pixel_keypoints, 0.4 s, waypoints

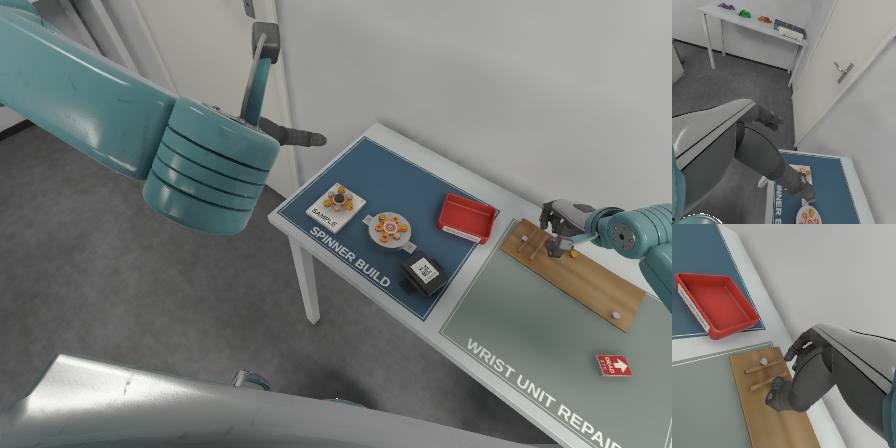R 426 29 672, 0 55 83, 13 -83 55, 17, tips 17 24 107, 17 70 108, 7 43 74. L -75 -110 421, 48 -22 85, 87 17 -46, 96, tips 15 12 123, 21 -106 124, 4 -106 125. Base. Camera 626, 0 -55 -83

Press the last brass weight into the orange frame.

R786482497745546497740522497t500500500i500500500m500500500 L363369500 B500500500
